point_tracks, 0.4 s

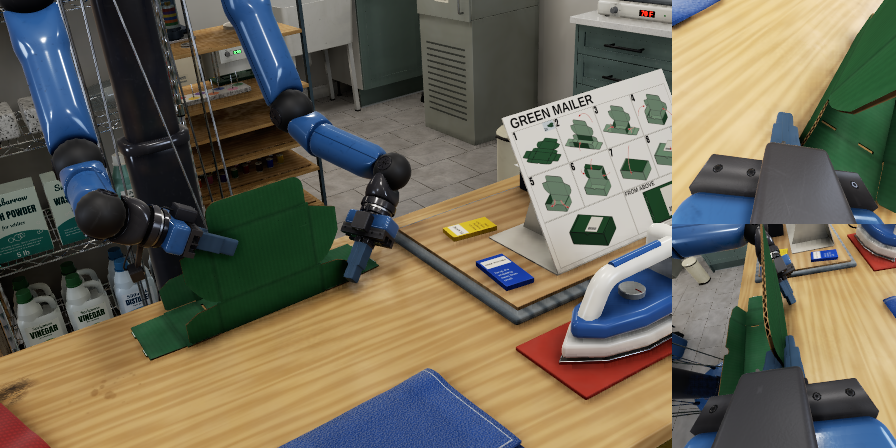R -187 36 1208, 78 23 58, 50 32 -80, 7. L 31 96 1335, -36 90 -26, -82 -17 54, 0. Base. Camera 1624, -11 -89 -44
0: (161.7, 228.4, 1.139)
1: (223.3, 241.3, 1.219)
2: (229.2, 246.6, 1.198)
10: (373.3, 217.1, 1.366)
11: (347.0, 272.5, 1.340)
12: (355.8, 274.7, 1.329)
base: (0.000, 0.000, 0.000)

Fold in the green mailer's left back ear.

0: (163.4, 231.6, 1.143)
1: (225.4, 244.5, 1.221)
2: (229.8, 248.7, 1.205)
10: (357.2, 212.2, 1.402)
11: (331.5, 266.0, 1.377)
12: (339.9, 268.1, 1.366)
